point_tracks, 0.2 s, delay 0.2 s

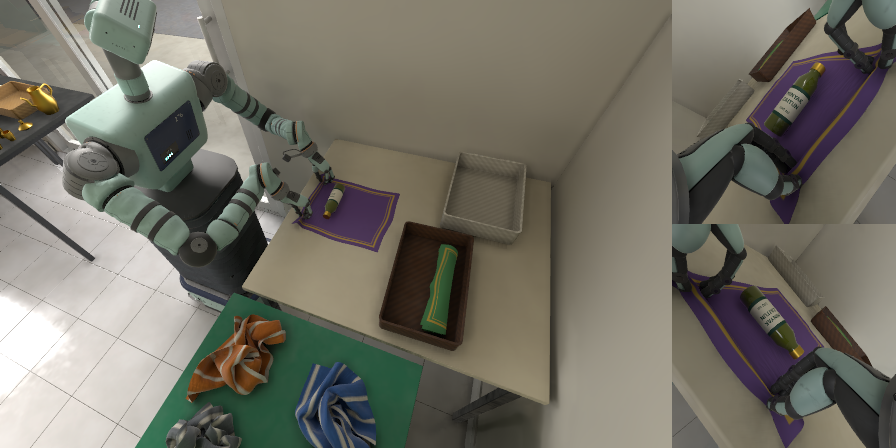R -112 -34 1076, 9 61 79, 97 14 -22, 5, tips 12 28 105, 17 44 106, 3 47 105. L -45 -160 1169, 8 62 78, -86 -35 37, 10, tips 12 -25 104, 18 -47 106, 3 -51 105. Base. Camera 838, -7 -61 -79
0: (296.0, 188.9, 0.982)
1: (299.0, 212.7, 1.079)
2: (306.0, 213.7, 1.074)
3: (0.012, 0.028, 0.105)
4: (0.017, 0.044, 0.106)
5: (0.003, 0.047, 0.105)
10: (318.9, 154.7, 1.075)
11: (319.5, 178.9, 1.174)
12: (326.4, 181.3, 1.163)
13: (0.012, -0.025, 0.104)
14: (0.018, -0.047, 0.106)
15: (0.003, -0.051, 0.105)
base: (0.000, 0.000, 0.000)

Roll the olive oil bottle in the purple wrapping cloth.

0: (296.9, 189.6, 0.983)
1: (300.7, 213.5, 1.080)
2: (306.1, 214.3, 1.075)
3: (0.012, 0.037, 0.104)
4: (0.017, 0.039, 0.105)
5: (0.003, 0.040, 0.105)
10: (319.6, 155.4, 1.075)
11: (321.4, 179.9, 1.172)
12: (325.9, 181.5, 1.165)
13: (0.013, -0.033, 0.105)
14: (0.018, -0.038, 0.104)
15: (0.003, -0.043, 0.105)
